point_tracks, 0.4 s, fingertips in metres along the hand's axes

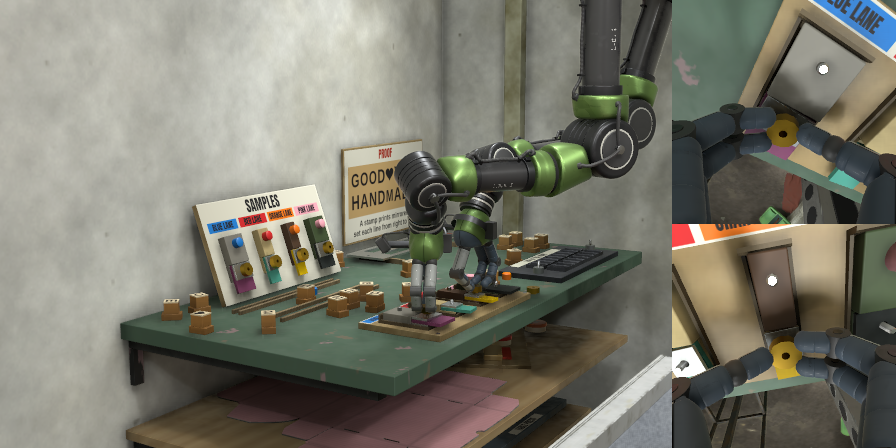R 255 122 1761, 5 98 20, 63 -19 75, 16, tips 0 -17 128, 12 16 130, -12 16 130. L 152 147 1615, 0 99 10, 19 -10 98, 17, tips 0 18 128, 12 -15 130, -12 -16 130. Base. Camera 435, -1 -99 -16
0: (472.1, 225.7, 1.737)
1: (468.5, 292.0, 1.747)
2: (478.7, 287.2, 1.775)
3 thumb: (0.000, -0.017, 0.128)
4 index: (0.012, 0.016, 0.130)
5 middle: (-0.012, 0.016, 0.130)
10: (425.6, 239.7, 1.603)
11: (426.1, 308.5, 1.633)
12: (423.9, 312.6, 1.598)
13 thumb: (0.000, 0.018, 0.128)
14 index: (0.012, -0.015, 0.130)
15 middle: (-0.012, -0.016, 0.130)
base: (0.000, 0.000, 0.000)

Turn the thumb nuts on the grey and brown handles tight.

0: (472.4, 226.5, 1.737)
1: (469.9, 291.8, 1.753)
2: (477.2, 289.4, 1.767)
3 thumb: (0.000, -0.009, 0.124)
4 index: (0.012, 0.011, 0.127)
5 middle: (-0.012, 0.009, 0.127)
10: (425.7, 240.8, 1.604)
11: (426.1, 310.4, 1.626)
12: (424.9, 312.8, 1.605)
13 thumb: (0.000, 0.011, 0.125)
14 index: (0.012, -0.010, 0.127)
15 middle: (-0.012, -0.009, 0.128)
